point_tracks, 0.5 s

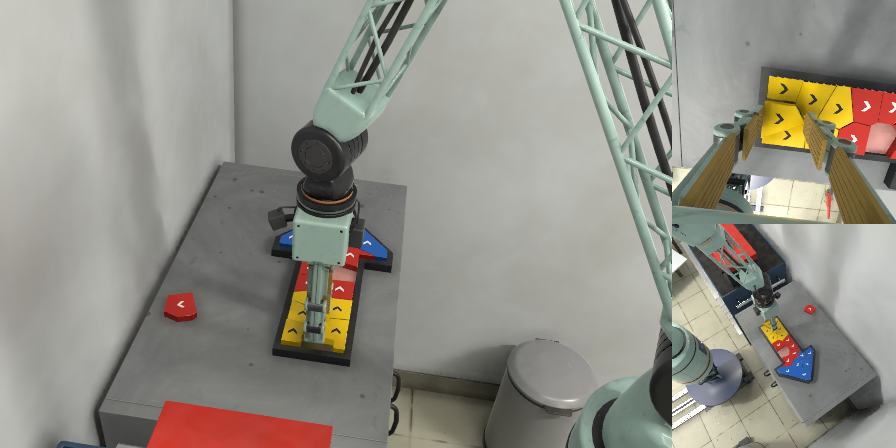R -30 156 1152, -7 80 60, 13 -59 80, 60. Base. Camera 886, 8 -80 -60
0: (321.0, 260.9, 1.079)
1: (313.5, 331.4, 1.120)
2: (320.7, 298.7, 1.183)
base: (0.000, 0.000, 0.000)

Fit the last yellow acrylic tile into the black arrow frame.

0: (320.6, 266.6, 1.087)
1: (313.8, 334.8, 1.130)
2: (319.9, 305.2, 1.187)
